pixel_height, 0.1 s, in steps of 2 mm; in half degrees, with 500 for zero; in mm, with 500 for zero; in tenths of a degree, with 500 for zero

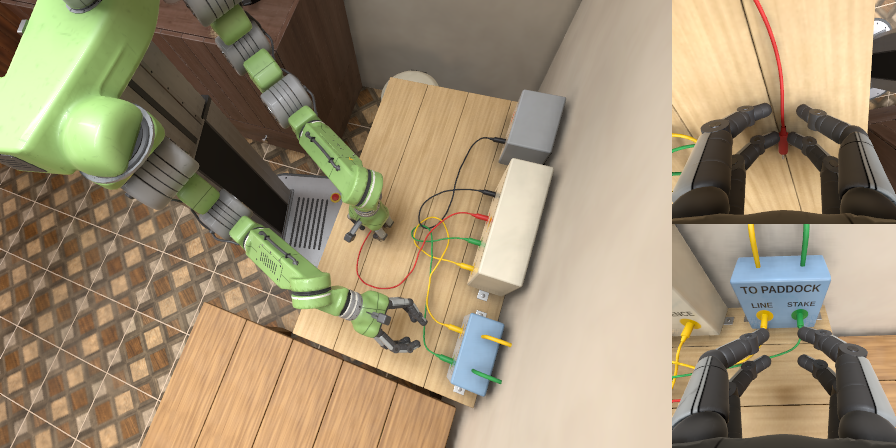R -10 894 17, 76 58 -30, -36 0 -93, 31, tips 18 -24 147, 18 23 147, -18 24 146, -18 -24 147. L -100 983 284, -2 100 -3, -82 0 58, 27, tips 18 21 146, 18 -22 146, -18 -12 145, -18 11 145. Base. Camera 1847, -19 94 28, 98 20 0

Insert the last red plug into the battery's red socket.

R412329477500500500501t500500500i500500500m500500500r500500500 L374219442500502500501t500500500i500500500m500513494r500486493 B500500500
